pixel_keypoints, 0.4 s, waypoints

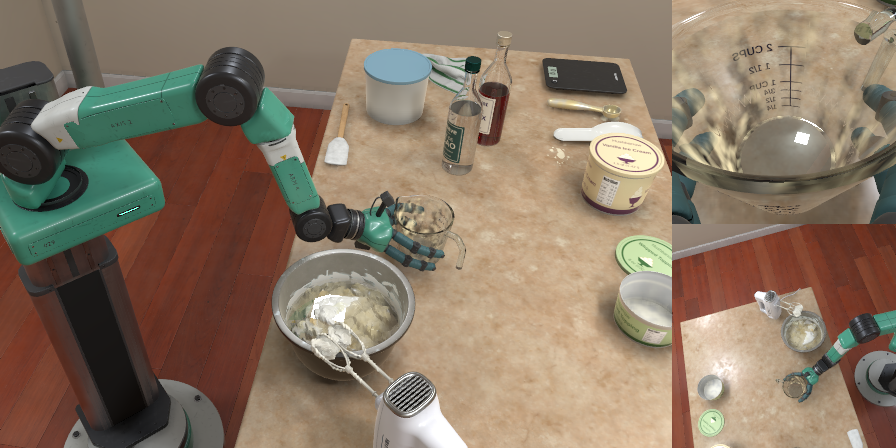R 179 27 1351, 91 16 39, 20 66 -72, 117, tips 18 -67 147, 18 67 147, -18 66 147, -18 -66 147. Camera 974, 0 -74 -67

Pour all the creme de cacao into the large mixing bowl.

R518502492562481494582554489t500493500i500507500m500508500r500492500
